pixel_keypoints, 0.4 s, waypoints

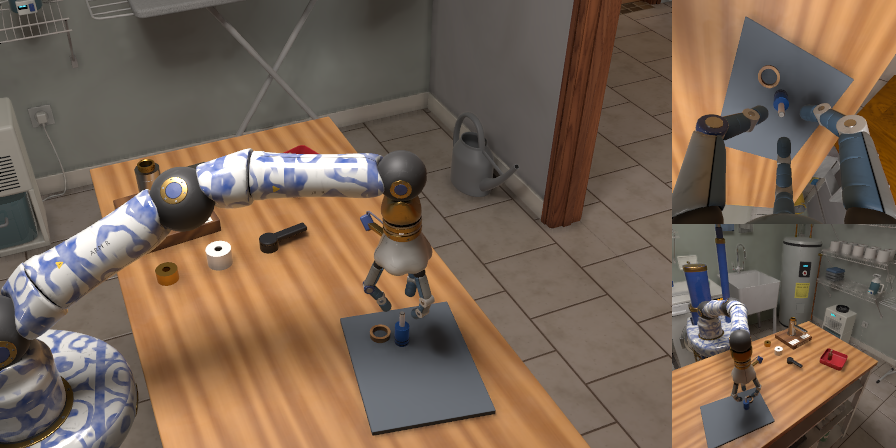R 113 127 1322, 7 79 61, 99 -13 5, 43, tips 0 -29 146, 26 15 147, -25 15 146. Base. Camera 1847, -3 -80 -60

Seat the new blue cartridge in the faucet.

R567558519552642518579638518t500510497i487493496m511493497 B500500500
